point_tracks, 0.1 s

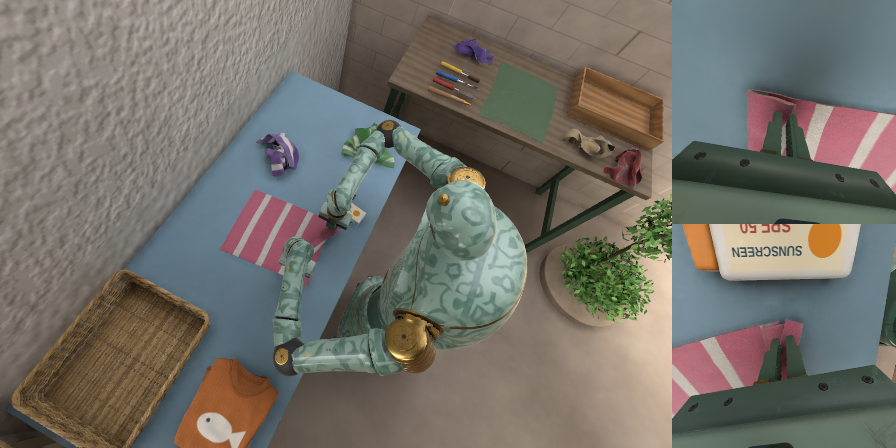R -13 12 1242, -11 42 90, 90 43 -9, 8. L -137 169 1154, -12 42 90, -90 -43 8, 8. Base. Camera 1148, 12 -42 -90
0: (335.2, 211.9, 1.134)
1: (328.3, 224.7, 1.243)
2: (335.0, 227.9, 1.241)
10: (296.8, 260.0, 1.046)
11: (292.9, 269.1, 1.155)
12: (299.9, 272.6, 1.153)
base: (0.000, 0.000, 0.000)

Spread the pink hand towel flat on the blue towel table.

0: (335.2, 211.3, 1.130)
1: (328.2, 224.1, 1.239)
2: (335.1, 227.4, 1.237)
10: (297.0, 259.6, 1.043)
11: (292.9, 268.7, 1.152)
12: (300.2, 272.3, 1.150)
